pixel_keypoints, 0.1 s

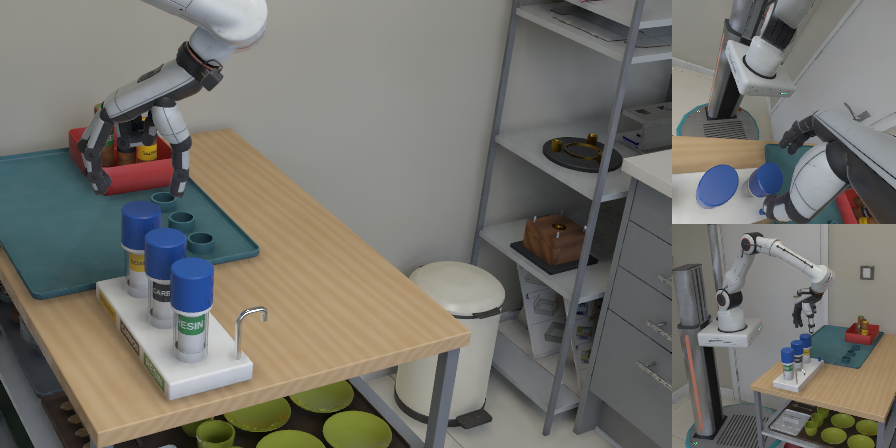R -291 -62 1590, -7 89 45, -100 -9 2, 89, tips 19 13 177, 34 122 178, 9 122 178, -14 58 87, -31 56 78. Base. Camera 915, 8 -89 -46

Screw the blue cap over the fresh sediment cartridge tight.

R291279481336402481248390482t501488500i499510500m500510500r500501505l501498504 B500500500
